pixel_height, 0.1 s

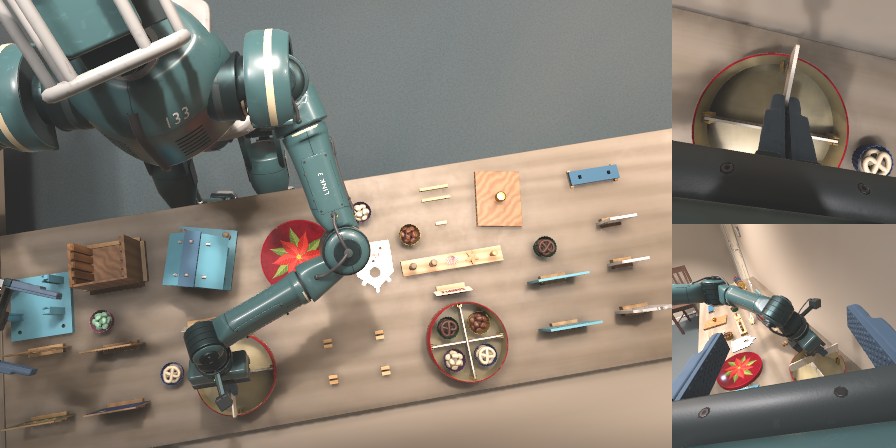R -477 811 -12, 97 9 -22, -22 -1 -98, 110. L -224 1092 -133, 7 87 -49, -99 0 -15, 2. Base. Camera 1182, 0 98 20, 100 0 0

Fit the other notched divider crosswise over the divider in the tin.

R039331371 L232387075499499500498 B500500500
